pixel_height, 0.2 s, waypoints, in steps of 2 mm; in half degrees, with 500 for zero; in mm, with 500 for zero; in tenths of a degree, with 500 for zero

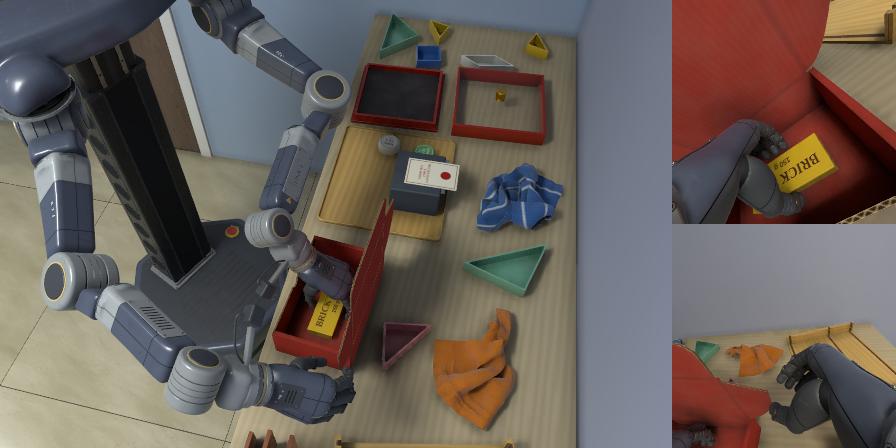R -29 873 358, 35 74 58, 86 0 -51, 26, tips 15 26 124, 21 67 125, 4 67 126, -12 68 122, -28 70 109. L -37 1043 559, 0 100 0, -95 0 30, 61, tips 15 -8 125, 21 -85 125, 4 -84 125, -13 -85 122, -28 -87 109. Base. Camera 1863, -2 81 59, 100 3 0

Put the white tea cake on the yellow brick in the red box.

R332368495499499501499t500500501i500500500m500499499r500500500l500500500 L329296430500500500499t500499500i500500500m500500500r500500500l500500500 B500500500
